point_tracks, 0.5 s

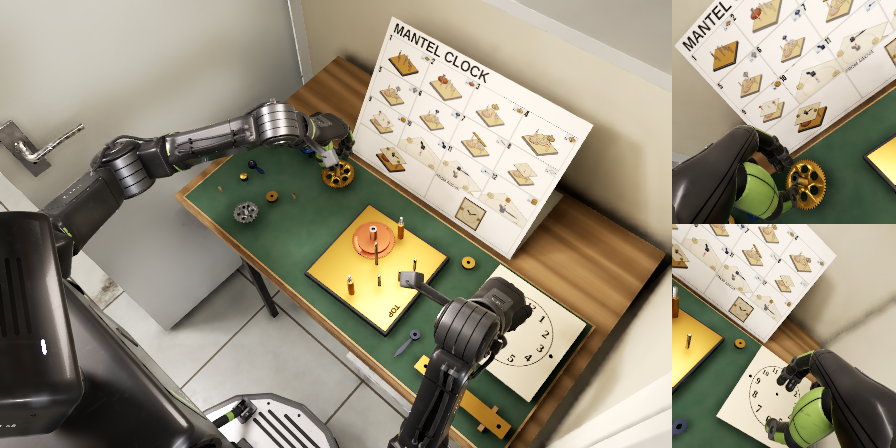R 237 151 901, 8 50 86, 68 -66 32, 42, tips 15 18 124, 24 75 125, 6 75 125, -10 40 66, -21 39 60. L -2 -132 1142, 7 49 87, -67 67 -32, 25, tips 15 -27 124, 24 -67 125, 7 -67 125, -10 -41 66, -21 -39 59. Base. Camera 1007, -8 -49 -87
0: (495.0, 287.0, 0.797)
1: (471.3, 331.2, 0.891)
2: (494.3, 303.3, 0.911)
3: (0.015, 0.018, 0.124)
4: (0.024, 0.075, 0.125)
5: (0.006, 0.075, 0.125)
6: (-0.010, 0.040, 0.066)
7: (-0.021, 0.039, 0.060)
10: (329.0, 119.8, 1.038)
11: (326.4, 165.2, 1.135)
12: (341.3, 151.2, 1.150)
13: (0.015, -0.027, 0.124)
14: (0.024, -0.067, 0.125)
15: (0.007, -0.067, 0.125)
16: (-0.010, -0.041, 0.066)
17: (-0.021, -0.039, 0.059)
base: (0.000, 0.000, 0.000)

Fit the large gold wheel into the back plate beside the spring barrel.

0: (494.9, 286.8, 0.797)
1: (471.2, 331.0, 0.891)
2: (494.3, 303.1, 0.911)
6: (-0.010, 0.040, 0.065)
7: (-0.021, 0.039, 0.059)
10: (330.9, 128.0, 1.058)
11: (330.0, 170.2, 1.157)
12: (341.1, 159.7, 1.167)
13: (0.015, -0.032, 0.124)
14: (0.023, -0.061, 0.125)
15: (0.006, -0.062, 0.126)
17: (-0.021, -0.039, 0.060)
